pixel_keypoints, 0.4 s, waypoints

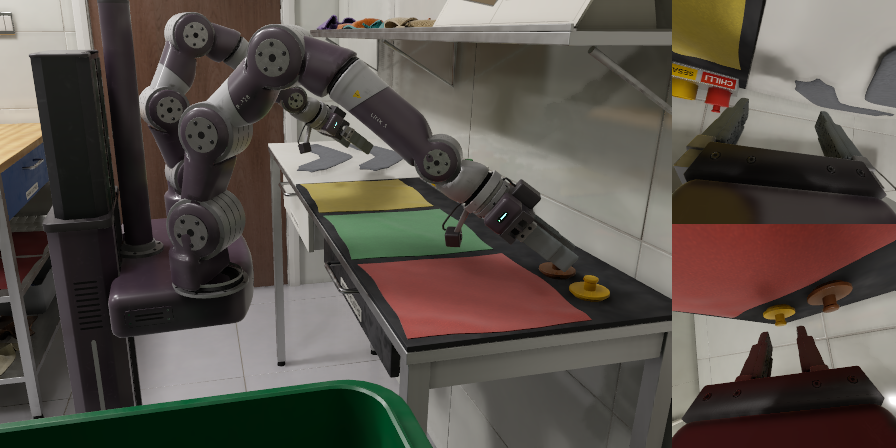R 325 42 837, 79 61 -3, 27 -30 92, 36. L 53 -207 1518, 72 43 55, -48 -27 83, 94. Base. Camera 1208, 0 -95 -31

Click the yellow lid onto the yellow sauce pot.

R683499496753587495748565495 L486343500
